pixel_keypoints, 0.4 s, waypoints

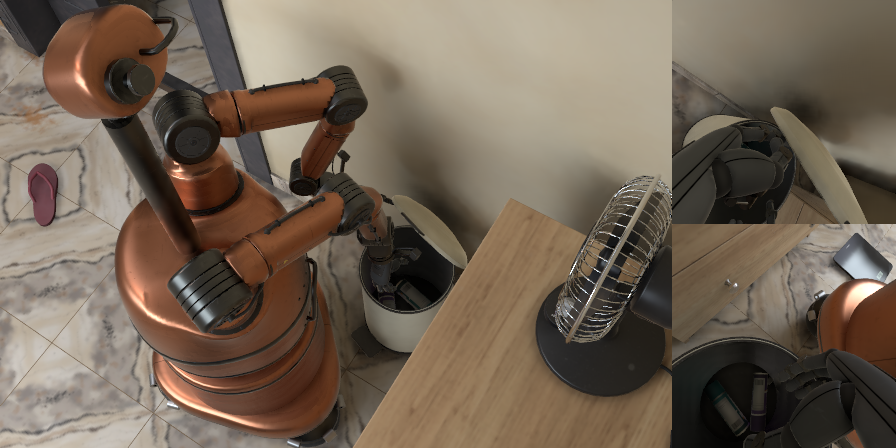R 155 126 2040, 52 6 85, -44 88 21, 59, tips 13 4 105, 18 75 106, 3 75 106, -11 75 102. L 122 -44 1984, 88 41 -23, -25 -2 -97, 0, tips 27 -66 79, 24 -92 102, 4 -33 54, -8 -32 49. Camera 2291, -8 -45 -89

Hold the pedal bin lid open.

R548567463581546463567593463t500499500i500500500m500501500r500500500 L505443500548472500550473500t500499500i500499499m500500500r500500500
